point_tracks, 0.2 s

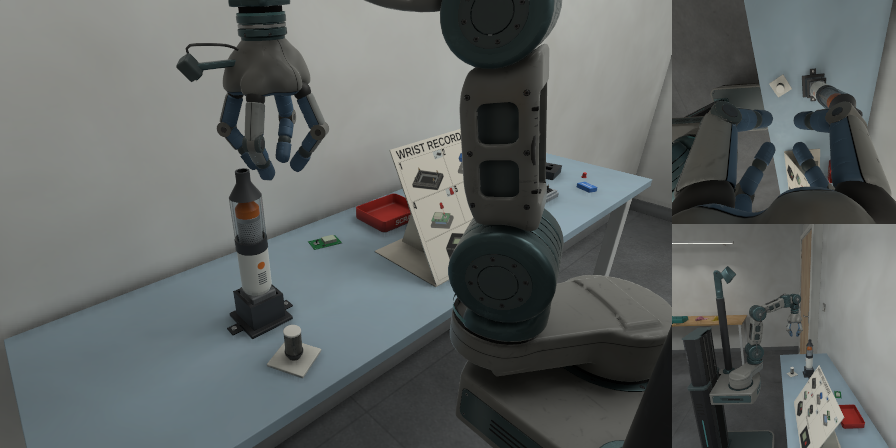R -84 -88 629, 3 89 46, 22 -46 86, 45, tips 0 -33 155, 31 0 154, 0 31 154, -30 0 154. Camera 1322, -3 -89 -46
0: (265.5, 69.8, 0.574)
1: (266.4, 167.9, 0.601)
2: (281.9, 152.3, 0.657)
3: (0.000, -0.033, 0.155)
4: (0.031, 0.000, 0.154)
5: (0.000, 0.031, 0.154)
6: (-0.030, 0.000, 0.154)

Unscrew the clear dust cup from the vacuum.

0: (259.1, 63.3, 0.606)
1: (247.7, 158.0, 0.630)
2: (286.2, 141.5, 0.693)
3: (0.000, -0.042, 0.157)
4: (0.043, 0.000, 0.158)
5: (0.000, 0.043, 0.158)
6: (-0.043, 0.000, 0.157)
